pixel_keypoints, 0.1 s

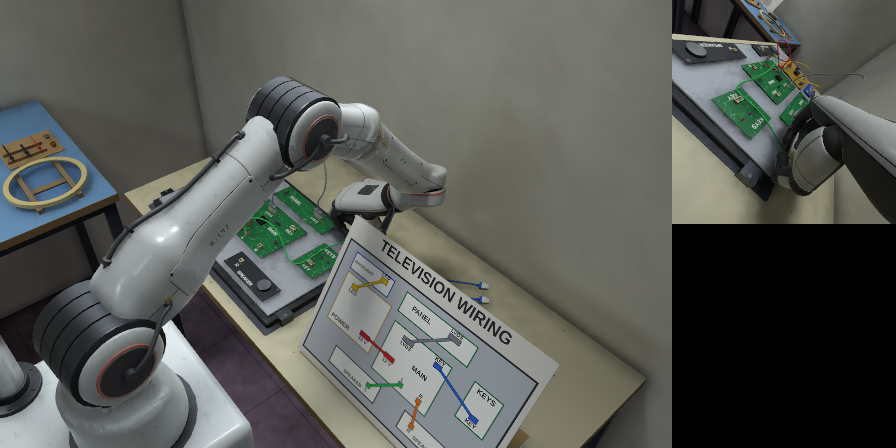R 43 38 1357, -1 64 77, -78 -49 40, 6, tips 24 47 154, 25 87 156, 9 61 105, -14 57 94, -30 55 85. Base. Camera 967, 0 -74 -67

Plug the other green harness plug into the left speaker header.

R520467496523525495512514497t500500500i500500500m500500501r500500500l501500500
